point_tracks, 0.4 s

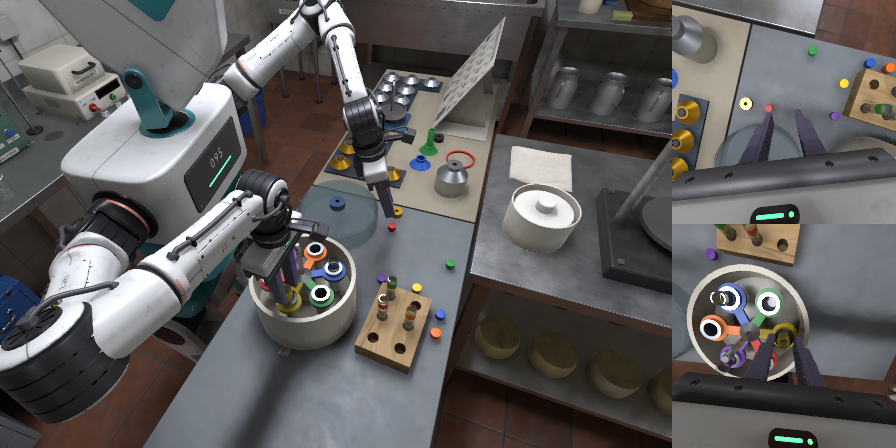R -99 129 741, 4 68 74, -40 69 -61, 32. L 128 -45 921, 31 64 70, 2 74 -68, 37. Base. Camera 1654, -4 -68 -73
0: (275.6, 250.8, 0.653)
1: (291.2, 278.4, 0.757)
2: (278.5, 299.4, 0.725)
10: (376.1, 168.1, 0.836)
11: (388.8, 212.9, 0.902)
12: (386.2, 196.5, 0.940)
base: (0.000, 0.000, 0.000)

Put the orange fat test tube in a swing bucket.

0: (275.9, 245.4, 0.620)
1: (293.5, 274.1, 0.726)
2: (277.8, 297.7, 0.692)
10: (379.4, 177.5, 0.808)
11: (389.8, 225.0, 0.870)
12: (392.0, 207.6, 0.907)
